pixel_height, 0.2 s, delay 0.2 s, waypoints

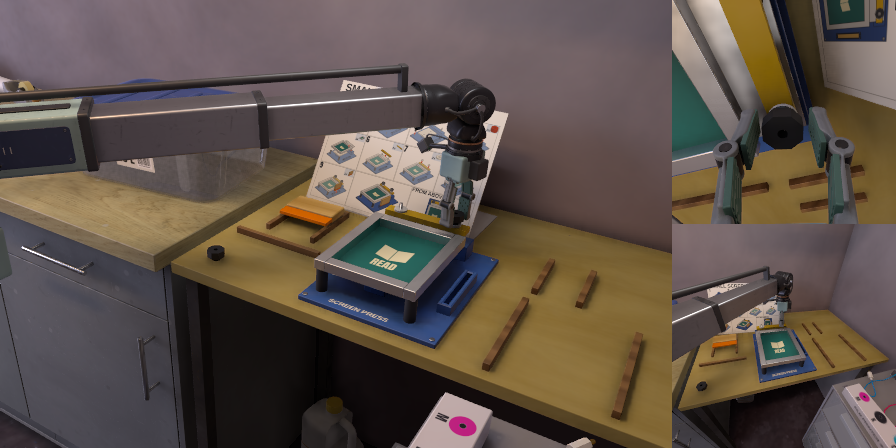R 255 552 1148, 0 100 0, 71 0 70, 43. Base. Camera 644, 2 45 89, 100 -4 0

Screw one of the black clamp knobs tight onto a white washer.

R455215092500500500457 B500500500
